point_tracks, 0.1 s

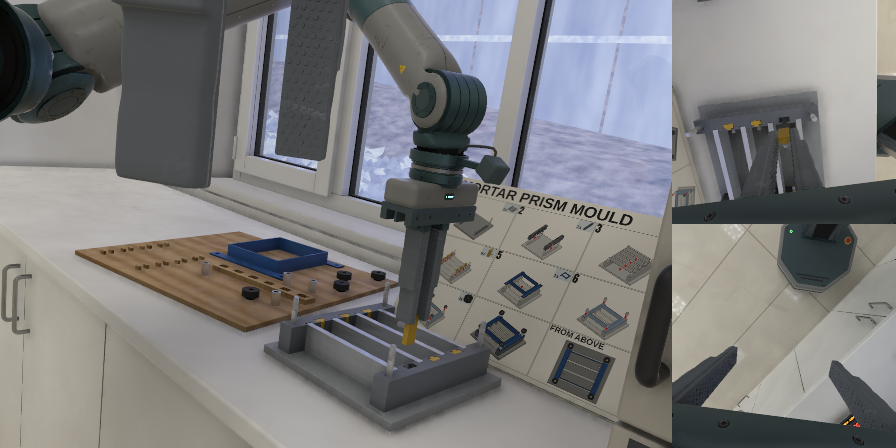R -31 -34 229, -13 97 19, 21 -16 96, 128. L 98 109 752, -13 97 20, -72 5 -70, 17. Base. Camera 361, 13 -97 -19
0: (290.0, -213.6, 0.206)
1: (157.0, 138.8, 0.157)
2: (304.3, 132.4, 0.300)
10: (427.8, 217.1, 0.728)
11: (403.2, 312.1, 0.739)
12: (421.6, 307.7, 0.765)
base: (0.000, 0.000, 0.000)

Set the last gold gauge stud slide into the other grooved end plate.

0: (288.5, -214.6, 0.206)
1: (155.8, 137.7, 0.158)
2: (303.6, 131.4, 0.300)
10: (431.4, 231.7, 0.724)
11: (411.1, 325.9, 0.741)
12: (421.2, 323.4, 0.755)
